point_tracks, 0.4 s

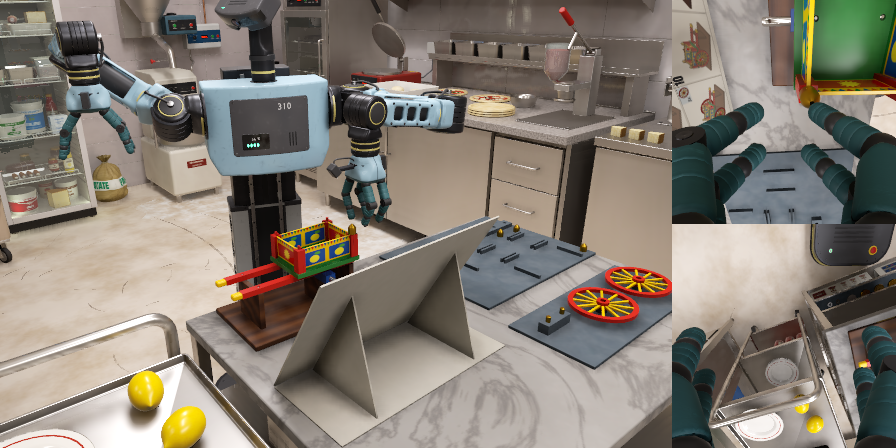R -503 -160 1190, 2 93 37, 96 -12 25, 112, tips 19 -66 131, 19 66 131, -19 66 131, -19 -66 131. L 63 -20 1205, 2 93 37, -56 -30 78, 32, tips 19 26 132, 19 -23 131, -19 -22 131, -19 22 131. Base. Camera 645, -2 -93 -37
0: (85.9, 89.6, 1.145)
1: (62.8, 150.3, 1.174)
2: (129.4, 144.6, 1.206)
3: (0.019, -0.066, 0.131)
4: (0.019, 0.066, 0.131)
5: (-0.019, 0.066, 0.131)
6: (-0.019, -0.066, 0.131)
10: (364.4, 159.2, 1.161)
11: (357.4, 210.3, 1.225)
12: (371.9, 217.2, 1.185)
13: (0.019, 0.026, 0.132)
14: (0.019, -0.023, 0.131)
15: (-0.019, -0.022, 0.131)
16: (-0.019, 0.022, 0.131)
base: (0.000, 0.000, 0.000)

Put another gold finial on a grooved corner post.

0: (85.8, 89.9, 1.145)
1: (62.8, 150.6, 1.173)
2: (129.4, 144.9, 1.206)
10: (367.3, 149.5, 1.156)
11: (359.6, 201.3, 1.220)
12: (374.2, 207.6, 1.183)
13: (0.019, 0.023, 0.131)
14: (0.019, -0.022, 0.131)
